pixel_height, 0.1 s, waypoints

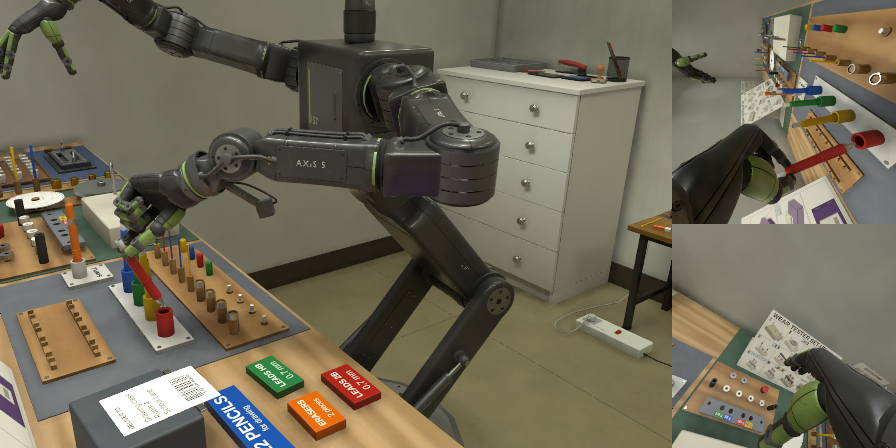R -579 150 1231, 0 100 0, -90 0 -44, 96, tips 15 -12 123, 21 106 124, 4 106 125, -13 107 122, -28 104 102. L -302 348 821, -62 67 -41, 56 1 -83, 2, tips 15 -33 124, 16 -55 126, 6 -44 70, -10 -41 62, -21 -39 56. Base. Camera 505, 0 36 93, 100 0 0

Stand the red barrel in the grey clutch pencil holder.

R038070356500500500500 L128251148500500500498t500496499i500504499m500500500r500501501l500500500 B500500500
